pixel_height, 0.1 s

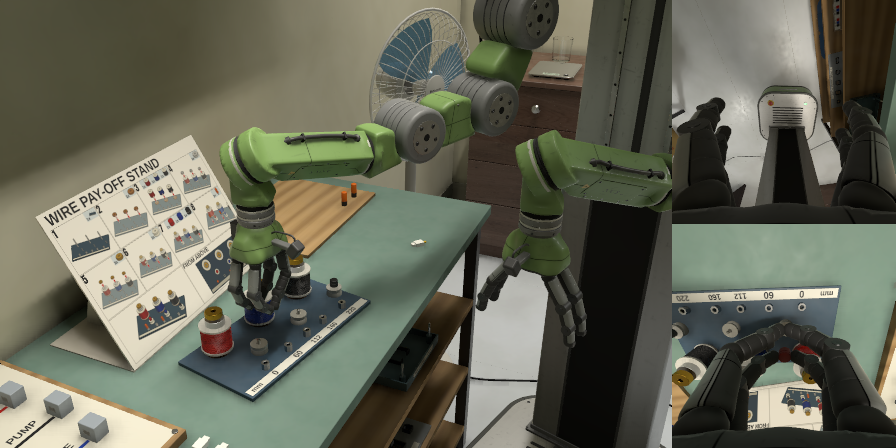R -137 631 984, 0 100 1, -59 1 -81, 0, tips 18 -6 146, 18 7 146, -18 14 147, -18 -13 147. L 283 623 914, 0 100 0, -74 0 67, 126, tips 18 74 147, 18 -74 147, -18 -74 147, -18 74 147. Base. Camera 748, -1 45 89, 100 3 0

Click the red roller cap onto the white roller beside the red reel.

R263315090499500501500t500502499i500496498m500493497r500507498 L529314125
